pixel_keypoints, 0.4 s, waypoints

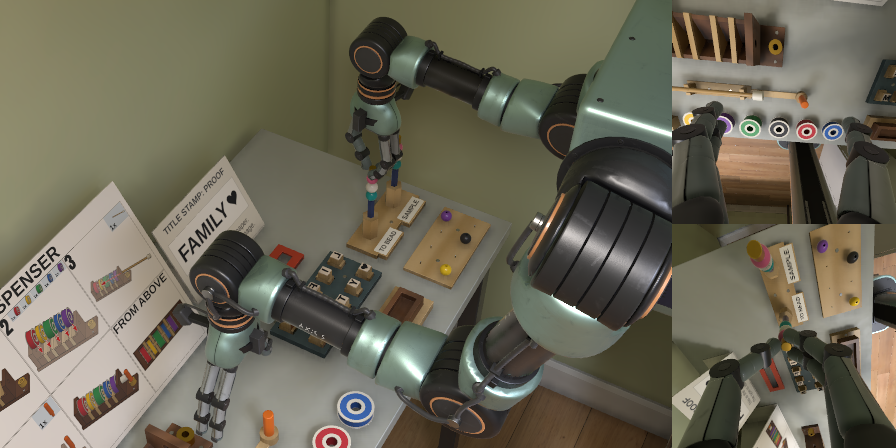R 59 -97 1719, -2 70 71, 74 49 -47, 4, tips 0 -12 146, 12 7 147, -12 11 147. L -131 218 1405, -2 70 71, 45 -63 63, 126, tips 0 75 145, 12 -74 147, -12 -74 147. Base. Camera 2127, 2 -70 -71

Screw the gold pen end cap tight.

R539325500533404501537415500t500506498i500498498m500495499 L397656500 B500500500
